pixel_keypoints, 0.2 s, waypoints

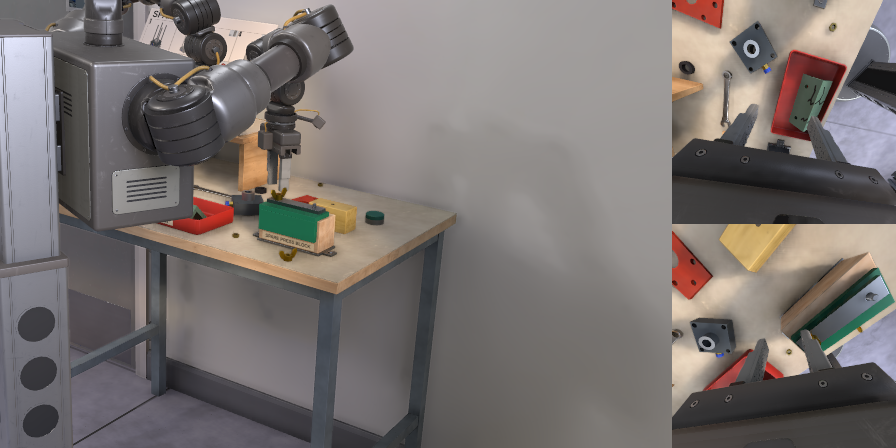R -126 -91 1931, -6 95 31, 48 30 -82, 46. L -296 -187 2004, -6 95 32, -51 24 -83, 70. Base. Camera 649, 7 -95 -32

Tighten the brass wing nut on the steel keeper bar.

R447356499437430501452443498 L369296500355380500380370500 B500500500
